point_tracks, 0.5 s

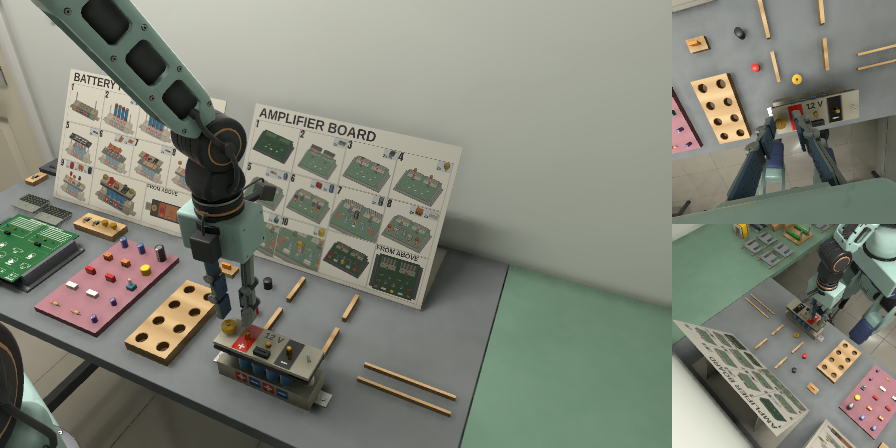R -150 125 754, -1 81 59, 93 23 -30, 32. Base. Camera 675, 2 -80 -59
0: (224.6, 243.9, 0.683)
1: (219.5, 302.0, 0.762)
2: (249.5, 311.6, 0.746)
base: (0.000, 0.000, 0.000)

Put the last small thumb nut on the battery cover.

0: (266.3, 242.3, 0.715)
1: (255.0, 302.2, 0.786)
2: (288.2, 303.4, 0.785)
